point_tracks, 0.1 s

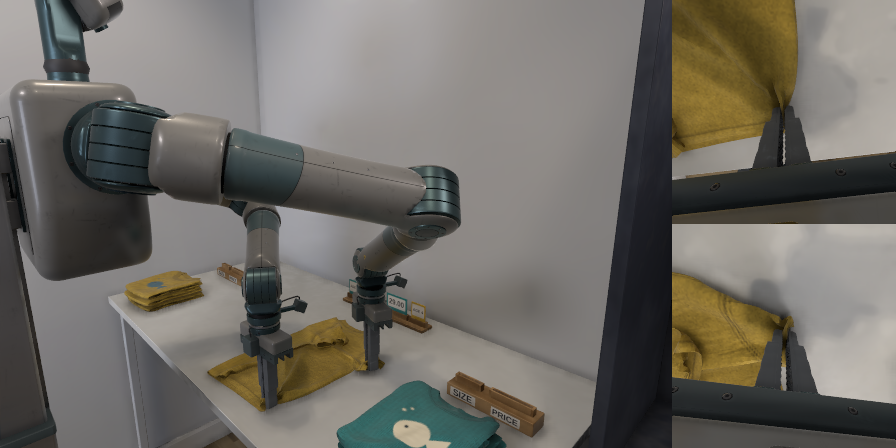R 87 339 1050, 2 97 22, 34 20 -92, 7. L -142 375 921, 2 97 22, 67 15 -73, 4. Base. Camera 582, -2 -97 -22
0: (370.5, 316.5, 1.024)
1: (368.4, 359.5, 1.063)
2: (372.9, 365.0, 1.038)
10: (265.2, 347.5, 0.894)
11: (271.6, 401.3, 0.912)
12: (265.4, 396.2, 0.930)
base: (0.000, 0.000, 0.000)

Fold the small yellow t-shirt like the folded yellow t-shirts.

0: (370.6, 310.7, 1.019)
1: (367.0, 353.1, 1.061)
2: (372.2, 358.7, 1.037)
10: (263.6, 344.6, 0.899)
11: (271.5, 398.9, 0.913)
12: (264.8, 393.9, 0.932)
